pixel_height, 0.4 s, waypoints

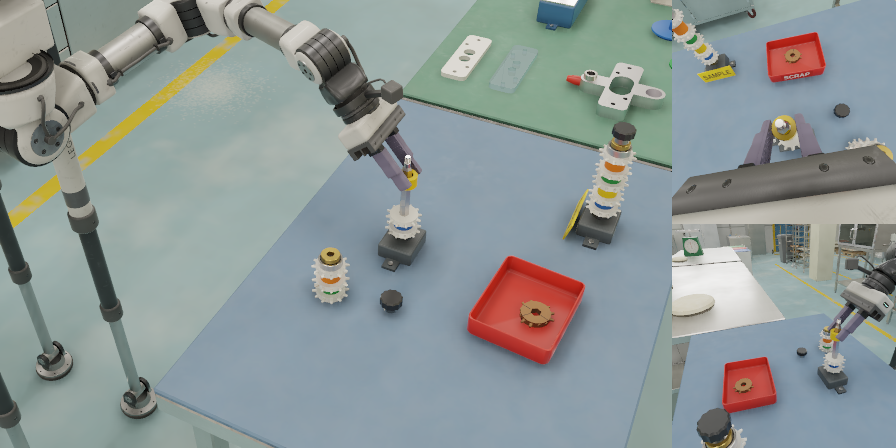R 108 779 995, 58 76 -31, -46 -1 -89, 31. Camera 936, 0 66 75, 100 0 0

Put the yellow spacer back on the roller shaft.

R404202101500501499469
